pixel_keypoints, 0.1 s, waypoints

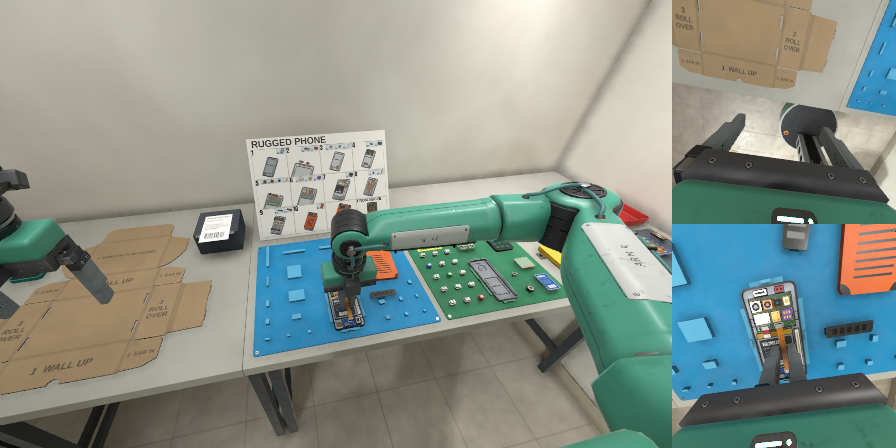R 26 180 620, 0 78 63, 98 -12 15, 12. L -390 106 369, 0 78 62, 98 -12 15, 110. Base. Camera 550, 0 -78 -62

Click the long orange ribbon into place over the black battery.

R512560499503615498519610500 L152515500272601500166624500 B501500500
